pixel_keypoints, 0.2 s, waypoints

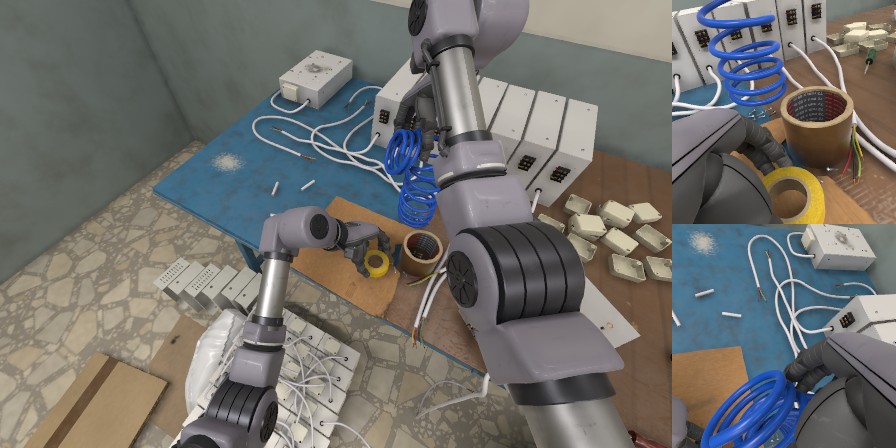R 145 -145 556, -1 84 54, -26 -52 81, 70, tips 15 3 124, 24 89 125, 5 88 125, -14 81 122, -35 80 109. L 89 86 674, 35 74 58, -61 64 -46, 55, tips 14 -13 124, 24 -82 125, 5 -83 125, -12 -42 56, -28 -39 51. Base. Head 6 54. Camera 646, 0 -58 -81

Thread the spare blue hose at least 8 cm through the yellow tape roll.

R586279500585394511567375489t500506500i500495500m500497500r500499500l500500500 L518480459525556466542530456t501485498i499508499m500508499r500500500l500500500 B500500500
